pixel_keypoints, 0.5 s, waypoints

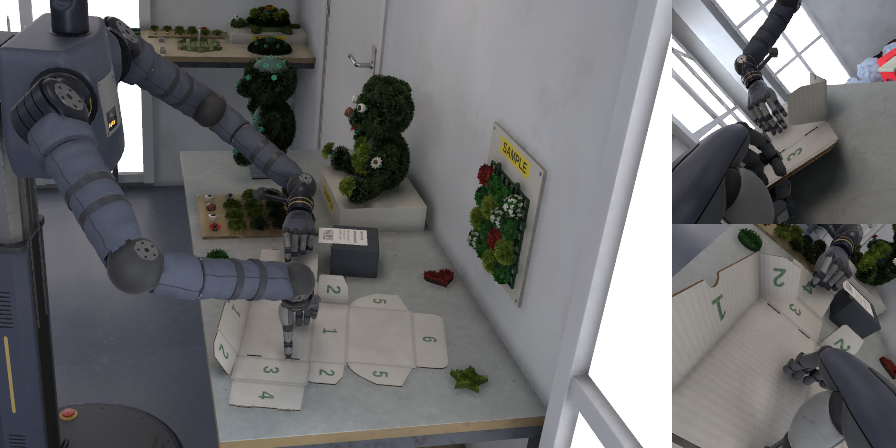R -92 228 1815, -4 88 47, 5 -47 88, 94, tips 15 -7 124, 21 101 125, 4 102 125, -12 102 122, -28 100 104. L -109 96 2060, -7 100 -6, -2 6 100, 0, tips 17 -40 105, 19 -57 106, 6 -45 63, -10 -42 57, -22 -41 51. Base. Camera 1038, 7 -89 -45

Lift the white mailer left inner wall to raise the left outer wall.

R454601505449697506453657499t499504501i500500500m504493502r500501500l500501500 L458482498455558500454558500t503482487i504518488m500499499r500499499l500500500 B500500500
